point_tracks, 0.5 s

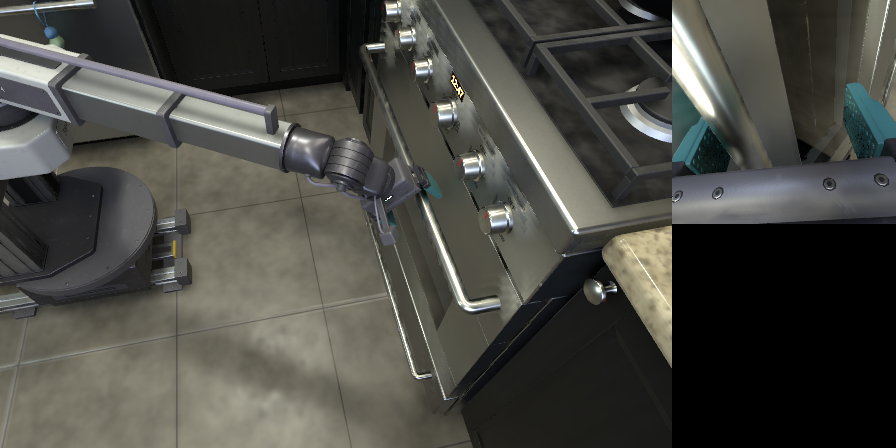R 141 -40 844, 66 31 69, -72 51 47, 94. Base. Camera 1304, 0 -57 -82
0: (371.8, 178.0, 0.761)
1: (435.2, 185.4, 0.817)
2: (386.5, 217.5, 0.870)
base: (0.000, 0.000, 0.000)

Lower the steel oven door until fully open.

0: (351.8, 181.0, 0.757)
1: (417.1, 188.0, 0.813)
2: (369.5, 220.4, 0.866)
base: (0.000, 0.000, 0.001)
